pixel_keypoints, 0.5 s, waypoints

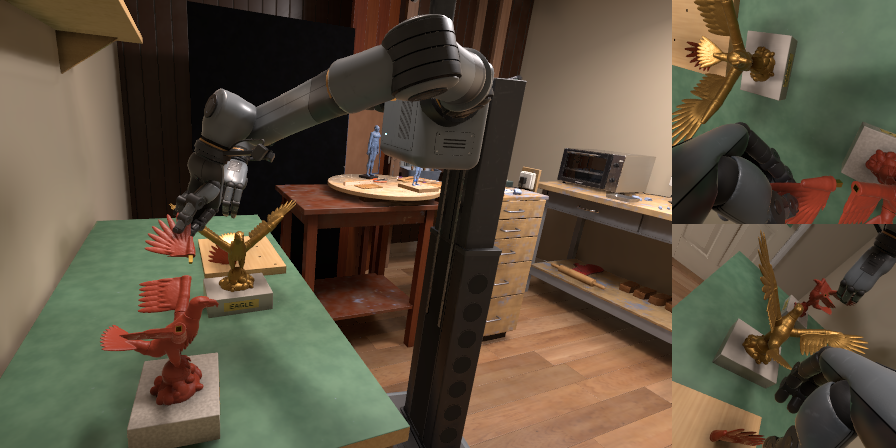R -291 -41 1066, -25 92 29, 8 32 -94, 35, tips 16 21 123, 26 73 124, 6 72 125, -13 40 67. L -273 9 673, -41 76 -50, 16 -48 -86, 0, tips 17 -38 123, 24 -54 125, 6 -51 124, -14 -43 56. Base. Camera 476, 7 -96 -29

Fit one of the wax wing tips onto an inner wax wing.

R403419496397478493394485492t500500500i500500500m500500499r500500499 L384441490344510488346518488t502482493i499510496m500510494r500500500 B500500500
